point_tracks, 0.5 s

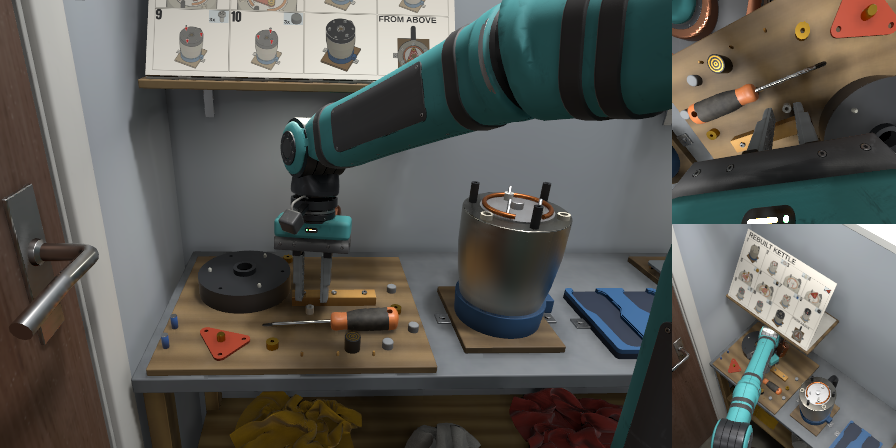R -37 107 749, -4 97 24, -99 -6 9, 27. Base. Camera 451, 3 -91 -41
0: (312.8, 216.4, 0.720)
1: (326.0, 292.7, 0.747)
2: (295.9, 290.5, 0.751)
base: (0.000, 0.000, 0.000)

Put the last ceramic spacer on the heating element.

0: (311.5, 219.5, 0.725)
1: (324.0, 295.4, 0.751)
2: (294.0, 292.9, 0.756)
